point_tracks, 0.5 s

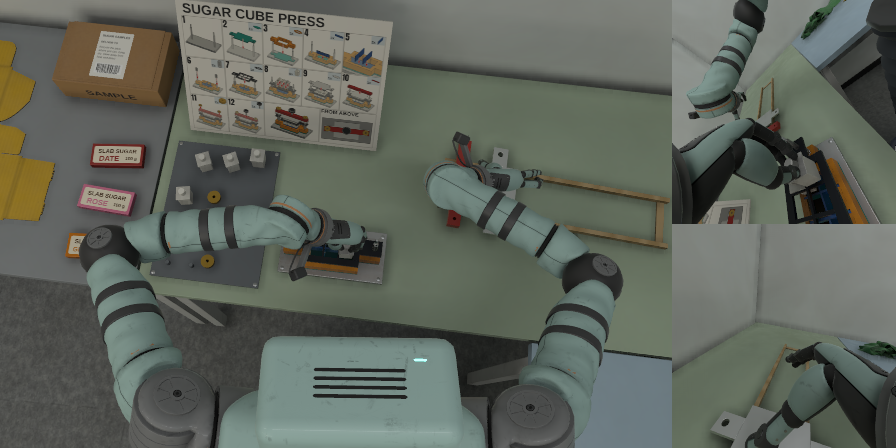R 347 -110 1201, 32 -30 90, 93 25 -25, 81, tips 12 -17 100, 17 93 103, 3 96 102. L 21 41 1139, 1 28 96, -98 17 -4, 6, tips 13 -29 105, 21 -46 105, 5 -48 106. Base. Camera 1234, 0 -29 -96
0: (505.1, 182.3, 1.093)
1: (484.1, 162.1, 1.214)
2: (534.9, 173.7, 1.188)
3: (0.012, -0.017, 0.100)
4: (0.017, 0.093, 0.103)
5: (0.003, 0.096, 0.102)
10: (346.7, 227.6, 1.024)
11: (339.3, 246.0, 1.139)
12: (352.6, 243.7, 1.140)
13: (0.013, -0.029, 0.105)
14: (0.021, -0.046, 0.105)
15: (0.005, -0.048, 0.106)
base: (0.000, 0.000, 0.000)

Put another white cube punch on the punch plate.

0: (505.0, 182.3, 1.093)
1: (484.0, 162.1, 1.213)
2: (534.8, 173.7, 1.188)
4: (0.017, 0.096, 0.101)
10: (347.0, 229.1, 1.031)
11: (341.0, 246.8, 1.146)
12: (351.4, 245.4, 1.147)
13: (0.011, -0.039, 0.102)
14: (0.020, -0.043, 0.104)
15: (0.005, -0.042, 0.103)
